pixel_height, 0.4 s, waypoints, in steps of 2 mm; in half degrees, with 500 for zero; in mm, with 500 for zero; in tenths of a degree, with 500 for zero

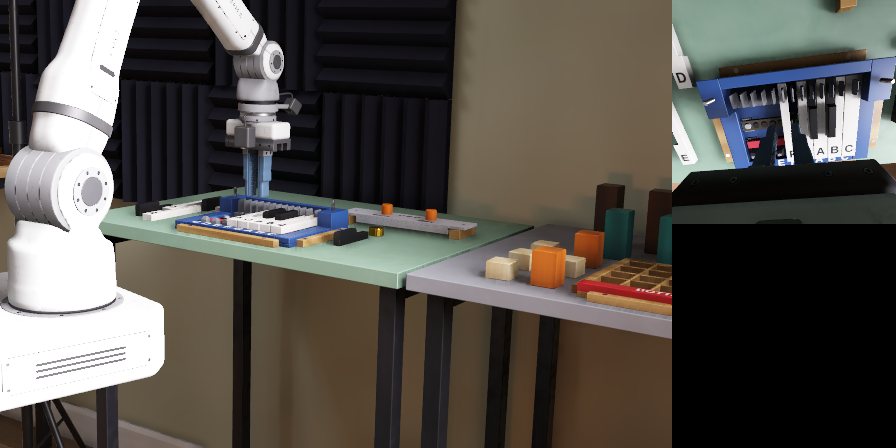R -132 269 1742, 0 100 0, 81 0 -59, 18. Base. Camera 1119, 0 18 98, 100 -3 0

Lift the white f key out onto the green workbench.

R258210406500497500500
